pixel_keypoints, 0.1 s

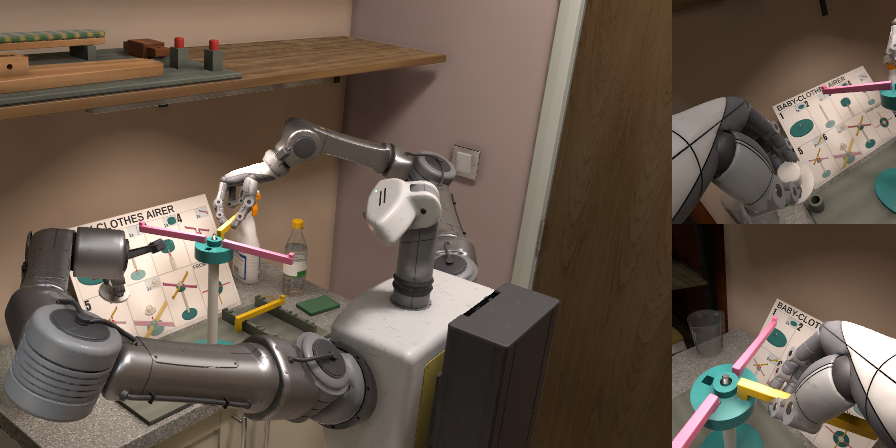R -230 -6 1652, -25 97 -3, -94 -23 24, 6, tips 17 39 134, 26 61 135, 8 60 135, -11 47 60. L -397 105 1369, 1 66 75, 54 63 -56, 20, tips 15 -31 134, 26 -66 135, 7 -67 135, -11 -46 60. Base. Camera 922, 8 -93 -36

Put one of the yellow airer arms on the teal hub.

R408422503398502503390499502t500520492i498490496m498491495r500499500 L264521500282593503278579497t496480494i498511497m499507498r500500500 B500500500
